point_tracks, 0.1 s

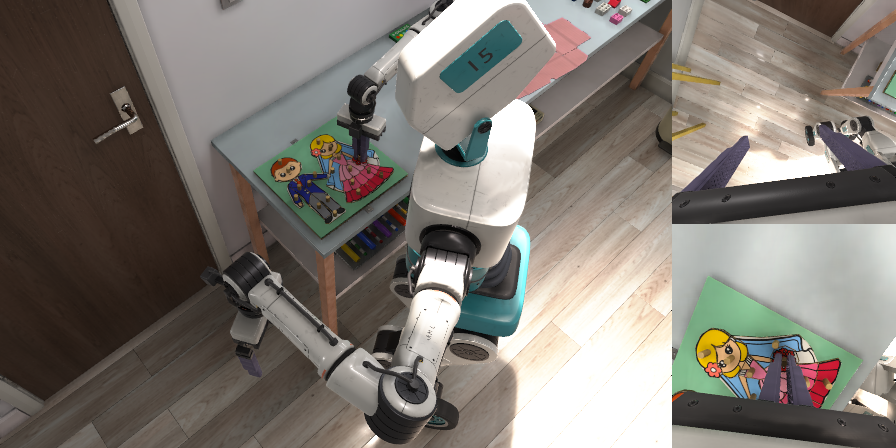R 72 -201 1648, 2 55 84, 87 40 -28, 10. L -134 223 1096, 2 54 84, 28 -81 52, 128. Base. Camera 1304, -2 -54 -84
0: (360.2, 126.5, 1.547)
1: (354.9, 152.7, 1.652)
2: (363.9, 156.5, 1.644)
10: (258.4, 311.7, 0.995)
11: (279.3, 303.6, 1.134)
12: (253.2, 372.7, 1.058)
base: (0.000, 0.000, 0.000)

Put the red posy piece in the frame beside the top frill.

0: (360.2, 126.5, 1.548)
1: (352.4, 151.8, 1.655)
2: (366.5, 157.7, 1.642)
10: (258.3, 311.6, 0.996)
11: (279.3, 303.5, 1.134)
12: (253.1, 372.6, 1.058)
